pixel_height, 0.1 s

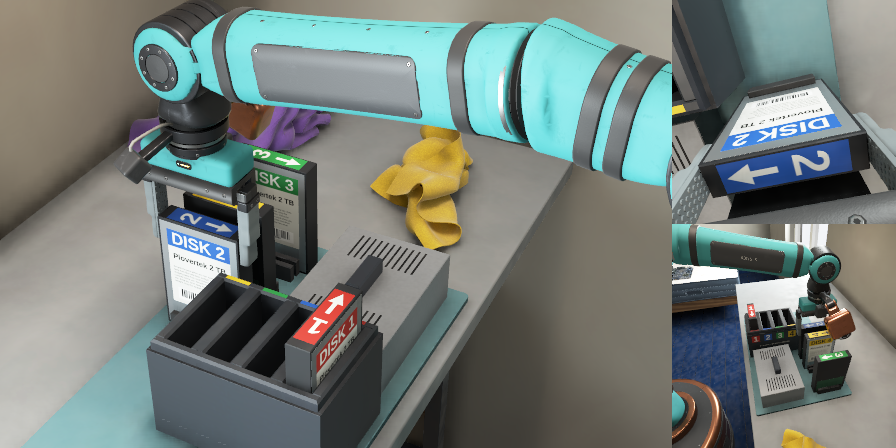R -141 704 973, 0 100 0, -88 0 47, 101. Camera 839, 0 58 82, 100 0 0

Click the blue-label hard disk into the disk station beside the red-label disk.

R202231143500500500490
